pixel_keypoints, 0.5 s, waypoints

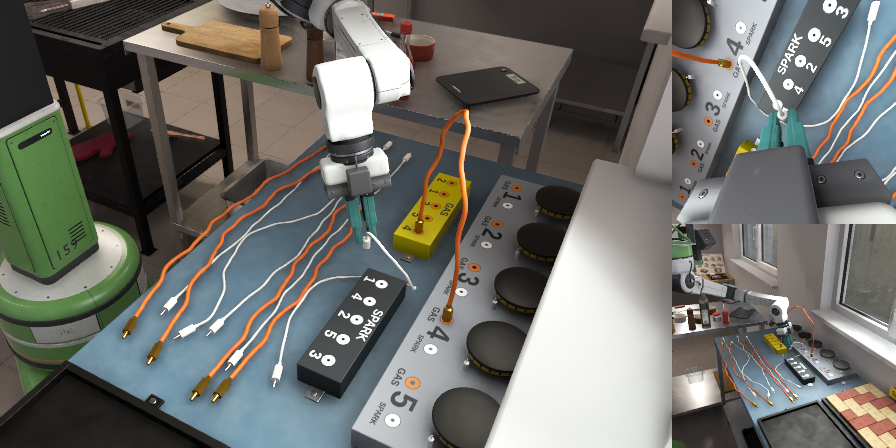R 44 13 925, 16 91 39, -98 20 -6, 11. Base. Camera 721, 1 -79 -61

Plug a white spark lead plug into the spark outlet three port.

R479479441504601407491606404 B500500500
